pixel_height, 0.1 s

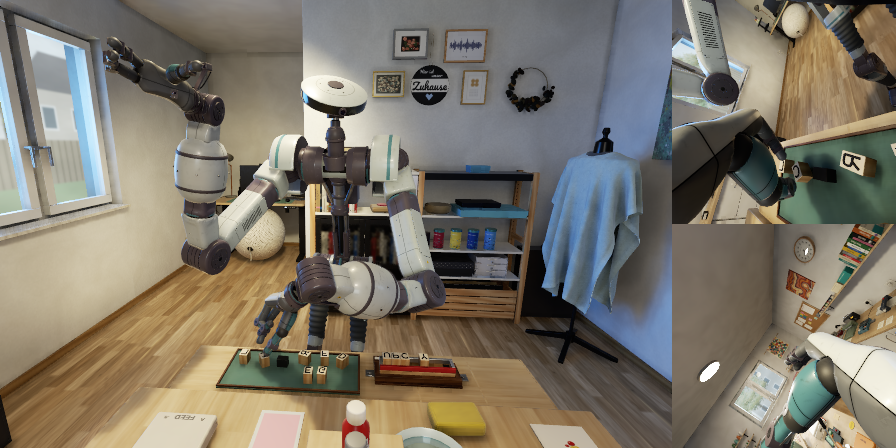R -353 -165 724, 47 -16 -87, -88 -12 -46, 119, tips 21 -14 152, 30 130 154, 6 130 155. L -180 495 785, -42 88 -20, 51 5 -86, 19, tips 21 -31 153, 22 -85 155, 9 -55 93. Base. Camera 546, 0 22 97, 100 -1 0

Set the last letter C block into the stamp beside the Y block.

R156058710t500500500i500500500m500500500 L264344045500500500501t500500500i500500500m500500500 B500500500
